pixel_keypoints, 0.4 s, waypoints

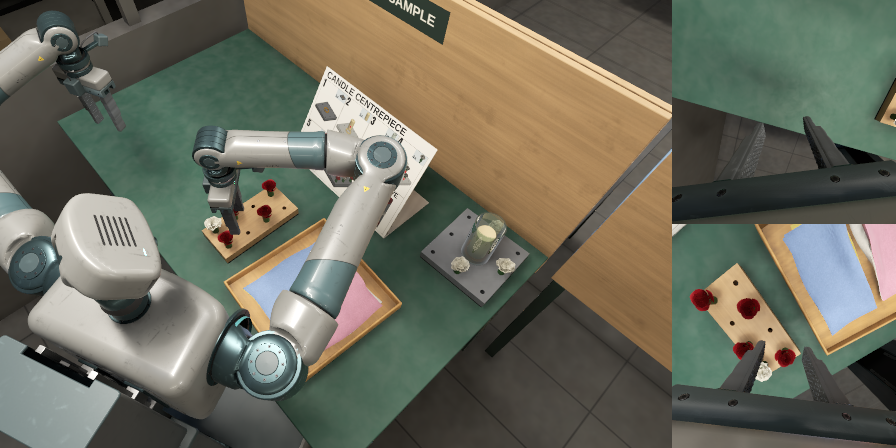R -250 -14 1105, 0 54 84, -2 84 -54, 60. L -602 -272 1167, -1 54 84, 92 33 -20, 61. Base. Camera 1078, 1 -54 -84

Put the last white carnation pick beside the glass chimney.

R362442553377466547370502549 L253291500 B500500500
